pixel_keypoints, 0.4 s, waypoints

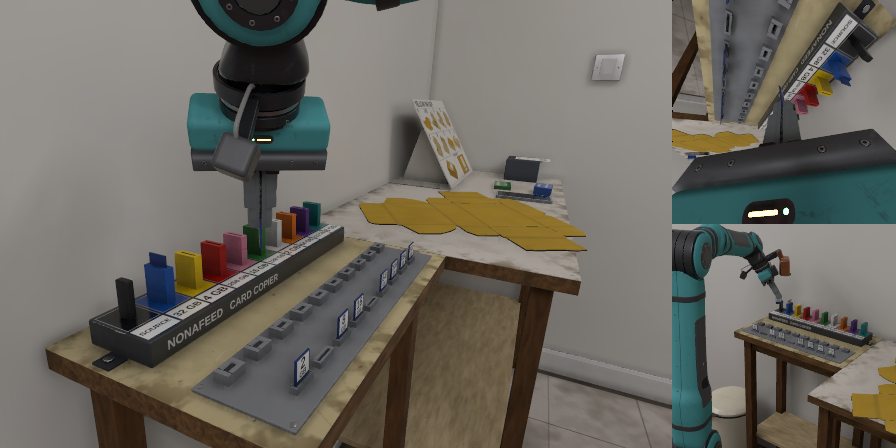R -77 -11 424, -13 69 71, -98 3 -21, 1. Camera 258, 4 -96 -29

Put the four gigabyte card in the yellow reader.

R388328657373467605359470593
